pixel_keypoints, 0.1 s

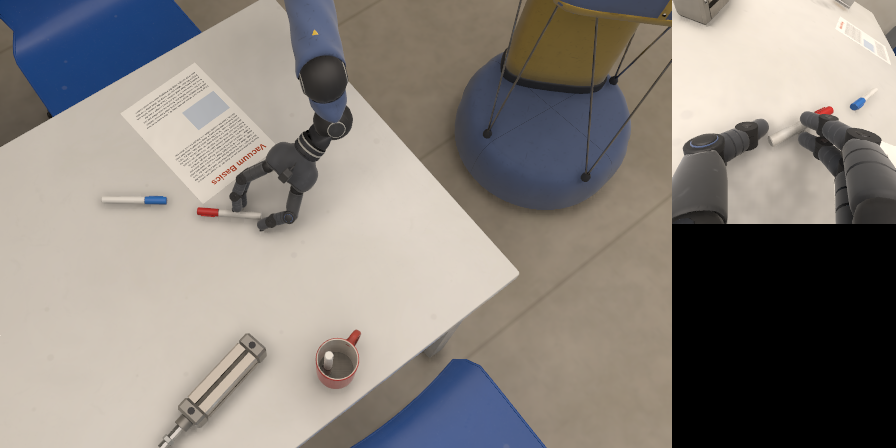R -171 -25 1519, -63 67 40, -74 -67 -5, 40, tips 0 -32 177, 15 30 178, -15 31 178. Camera 1421, 3 -39 -92

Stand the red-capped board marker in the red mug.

R452421500427492500409468500t500505500i500494500m500495500
